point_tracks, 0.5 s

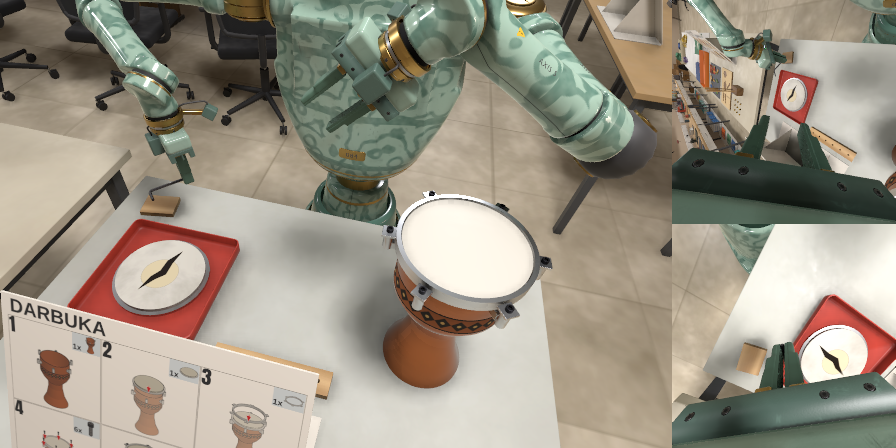R -316 -102 883, 5 71 70, 53 58 -62, 5. L -18 -157 574, -72 34 60, 65 63 43, 40. Base. Camera 732, 5 -69 -72
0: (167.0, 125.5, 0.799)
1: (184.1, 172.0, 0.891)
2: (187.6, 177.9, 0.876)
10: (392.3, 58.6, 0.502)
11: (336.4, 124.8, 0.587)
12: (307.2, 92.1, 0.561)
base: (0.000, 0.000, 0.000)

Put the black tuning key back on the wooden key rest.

0: (165.7, 132.0, 0.860)
1: (179.9, 174.1, 0.954)
2: (177.4, 179.8, 0.940)
10: (392.5, 58.9, 0.502)
11: (336.6, 125.1, 0.587)
12: (307.4, 92.4, 0.561)
